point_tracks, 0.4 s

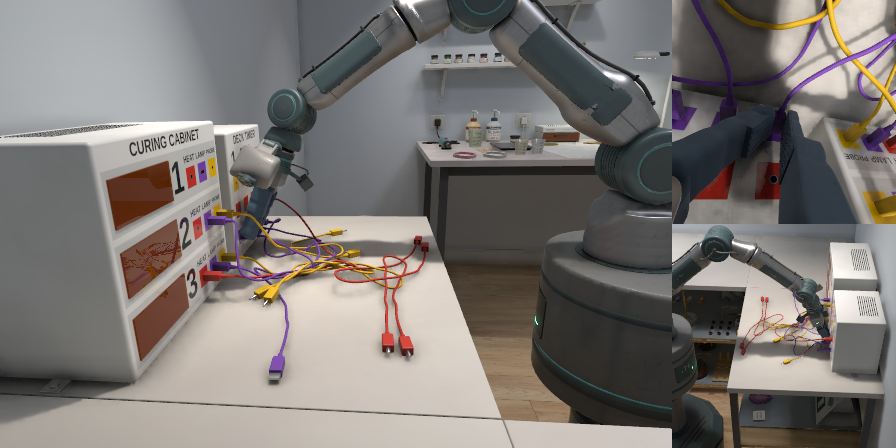R -172 16 841, -36 92 14, -6 12 -99, 12. Base. Camera 314, -3 -95 -30
0: (269.1, 174.2, 0.824)
1: (250.8, 229.7, 0.857)
2: (246.6, 232.0, 0.825)
base: (0.000, 0.000, 0.000)

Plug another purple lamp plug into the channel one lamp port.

0: (264.9, 174.0, 0.826)
1: (245.4, 229.6, 0.852)
2: (242.6, 231.0, 0.832)
